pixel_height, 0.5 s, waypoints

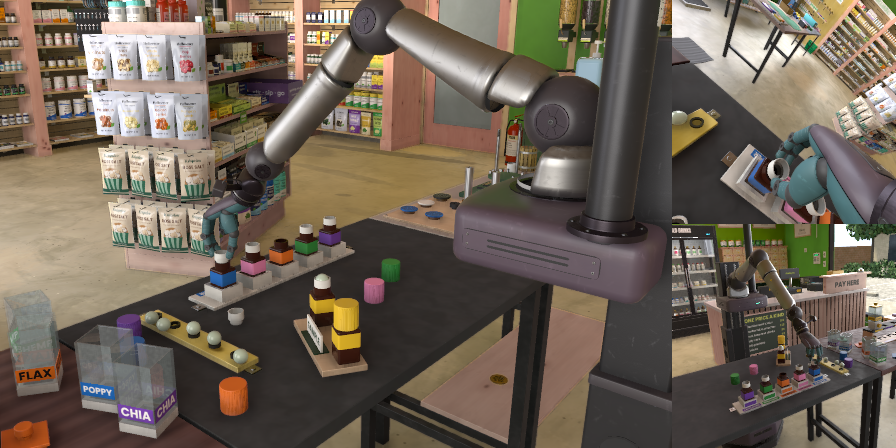R -240 474 1295, 0 100 0, -82 0 57, 24, tips 15 27 124, 24 67 125, 6 66 125, -10 42 56, -22 41 51. Base. Camera 582, 0 30 95, 100 0 0

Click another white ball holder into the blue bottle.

R222261085500500500483t505538483i497481493m499481491r500500501l500500501 B500500500
